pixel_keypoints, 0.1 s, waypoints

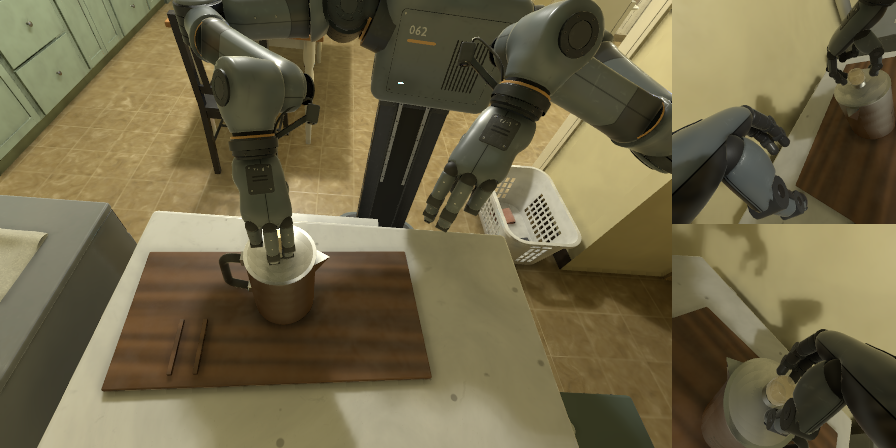R -92 21 519, -8 60 80, 22 79 -57, 42, tips 17 17 123, 26 76 124, 6 76 124, -13 40 66. L 161 -32 469, -9 62 78, 55 -62 56, 60, tips 17 -8 123, 27 -85 125, 6 -85 124, -13 -40 66. Base. Camera 648, 8 -61 -79

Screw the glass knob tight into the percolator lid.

R435440497435495496449543498t500500500i500499500m500500500r500500499 L646361500619443501600492501t500500500i500500500m500500500r500500500 B501500500
